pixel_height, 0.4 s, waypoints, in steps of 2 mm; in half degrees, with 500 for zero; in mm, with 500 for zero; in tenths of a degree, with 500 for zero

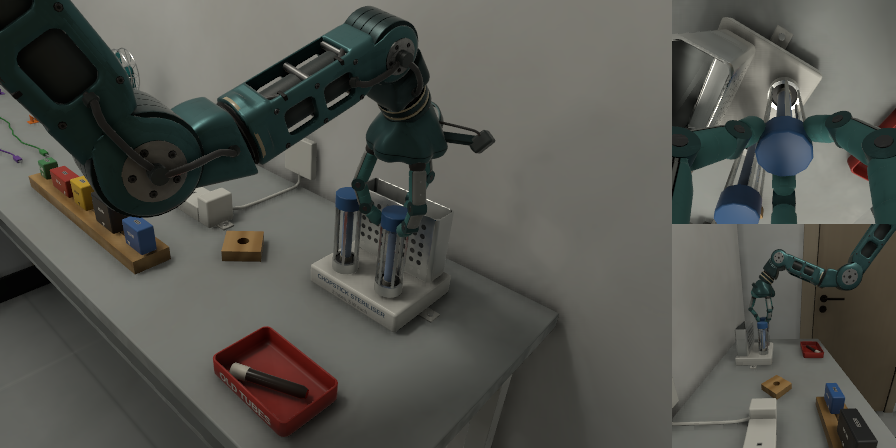R 96 353 621, 0 100 0, -69 0 -72, 32, tips 0 -24 152, 21 12 152, -22 13 152. Base. Camera 1352, 2 51 86, 100 -4 0

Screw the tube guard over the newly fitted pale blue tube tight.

R395213501500500500497t500532480i460478467m541477466 B500500500
